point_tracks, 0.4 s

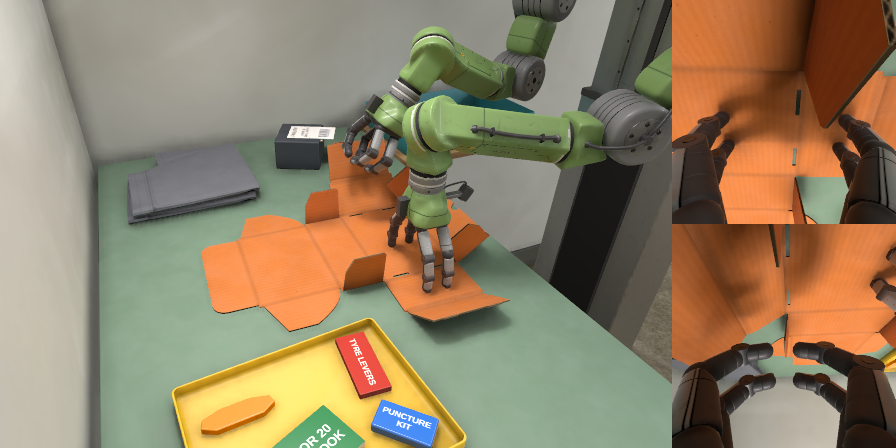R 39 -118 970, -55 78 29, 31 52 -80, 18, tips 19 -18 130, 18 17 130, -18 17 130, -18 -17 130. L 147 64 870, 0 84 54, 34 51 -79, 122, tips 19 69 146, 18 -69 147, -18 -68 147, -18 68 146. Base. Camera 540, 0 -84 -54
0: (389.8, 113.2, 0.935)
1: (351.3, 160.0, 0.985)
2: (357.9, 168.1, 0.955)
3: (0.019, -0.018, 0.130)
4: (0.018, 0.017, 0.130)
5: (-0.018, 0.017, 0.130)
6: (-0.018, -0.017, 0.130)
10: (423.7, 200.6, 0.805)
11: (436.7, 282.6, 0.814)
12: (399.3, 237.4, 0.926)
13: (0.019, 0.069, 0.146)
14: (0.018, -0.069, 0.147)
15: (-0.018, -0.068, 0.147)
16: (-0.018, 0.068, 0.146)
base: (0.000, 0.000, 0.000)

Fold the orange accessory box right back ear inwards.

0: (334.0, 120.2, 0.906)
1: (308.5, 172.4, 0.969)
2: (313.8, 181.0, 0.938)
4: (0.018, 0.016, 0.130)
10: (425.1, 209.0, 0.814)
11: (438.0, 289.4, 0.823)
12: (402.4, 245.3, 0.934)
13: (0.018, 0.068, 0.147)
14: (0.018, -0.066, 0.147)
15: (-0.018, -0.066, 0.148)
16: (-0.018, 0.068, 0.147)
